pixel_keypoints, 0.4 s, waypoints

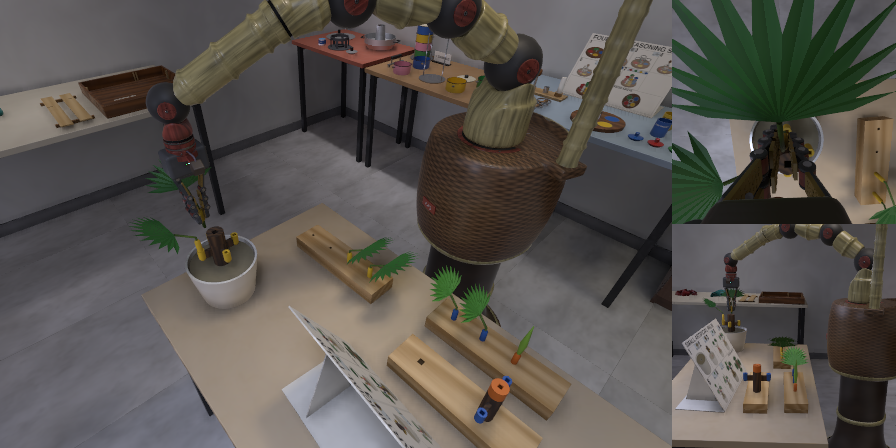R -339 -30 945, 0 77 63, 75 -42 51, 12. Camera 827, 0 -77 -64

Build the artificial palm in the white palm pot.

R353422505360486507370480502
